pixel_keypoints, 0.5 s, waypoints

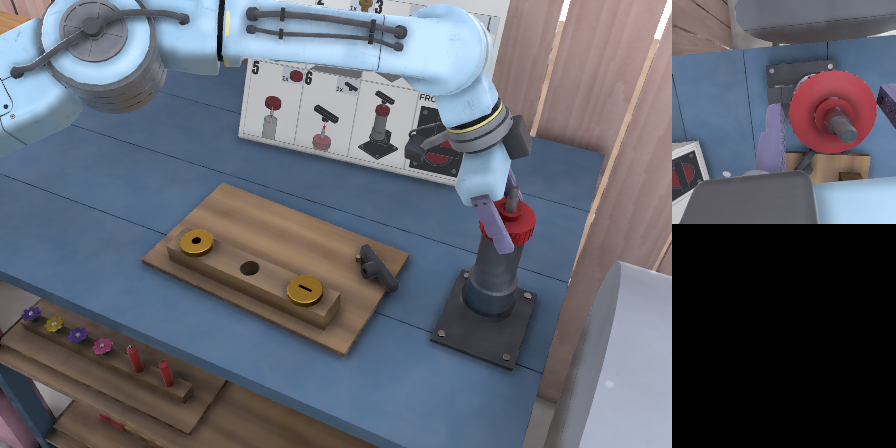R 202 -30 724, 48 74 47, -32 65 -69, 70. Camera 1483, -1 -72 -69

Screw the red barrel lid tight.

R618367454633427499674499500
